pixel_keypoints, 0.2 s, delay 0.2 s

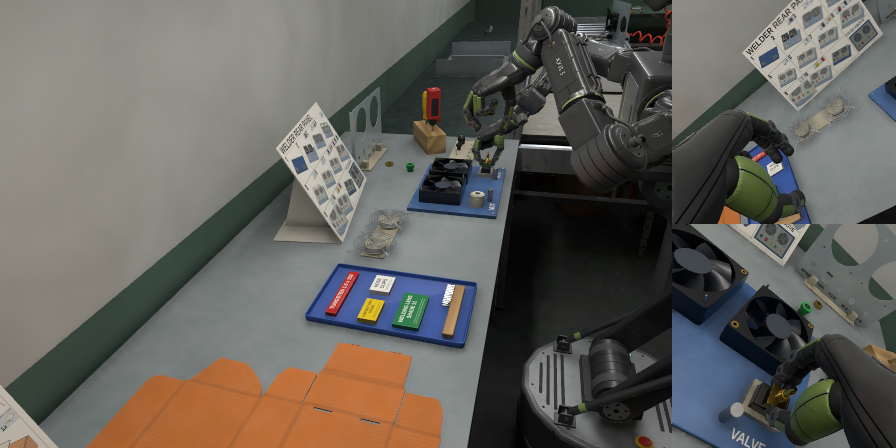R 479 -201 1653, 1 88 47, -95 -14 29, 18, tips 16 28 124, 24 61 125, 7 61 125, -10 43 56, -22 41 51. L 332 -214 1118, 8 88 47, 94 10 -33, 38, tips 14 -20 125, 24 -73 126, 6 -73 125, -10 -40 66, -21 -39 59. Base. Camera 690, -7 -88 -47

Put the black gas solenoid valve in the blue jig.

R651350503651406502644405499t505534486i497482493m498484492r500500500l500500500 L656266500t500500500i500500500r500500500l500500500 B500500500
